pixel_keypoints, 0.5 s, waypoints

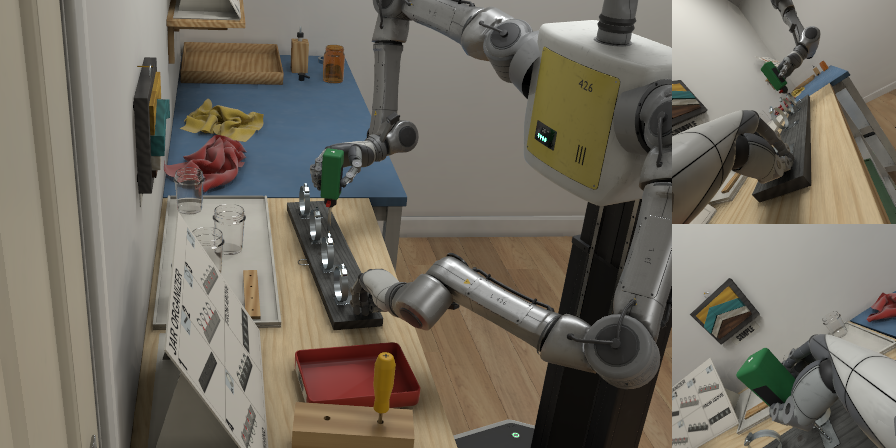R -10 -101 1927, -27 68 -68, -96 -17 21, 36, tips 14 23 134, 25 75 136, 6 76 136, -12 77 131. L 68 171 1723, -28 59 76, 40 79 -47, 0, tips 19 -54 132, 24 -62 136, 6 -49 131, -11 -55 131. Camera 968, 6 -89 -46

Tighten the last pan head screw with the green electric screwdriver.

R511369499503420500486415500t513530491i498482494m500489496r501496499 L552580501536637500531620502t502479488i497520492m500502500
